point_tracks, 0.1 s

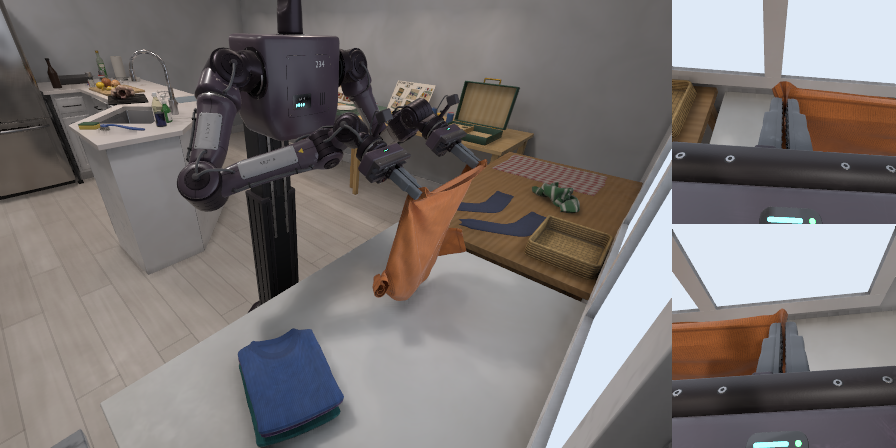R 167 -67 680, 64 70 -33, -70 35 -62, 3. L 354 -158 843, 63 71 -32, -70 35 -62, 4. Base. Camera 691, 2 -86 -51
0: (376.2, 154.3, 0.719)
1: (418.5, 189.1, 0.687)
2: (412.4, 192.3, 0.673)
10: (438.6, 132.4, 0.881)
11: (470.6, 162.4, 0.835)
12: (474.8, 160.3, 0.850)
base: (0.000, 0.000, 0.000)

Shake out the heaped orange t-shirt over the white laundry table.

0: (379.3, 141.2, 0.705)
1: (424.0, 173.6, 0.667)
2: (418.7, 176.2, 0.654)
10: (441.8, 121.4, 0.867)
11: (477.1, 148.4, 0.817)
12: (480.5, 146.8, 0.830)
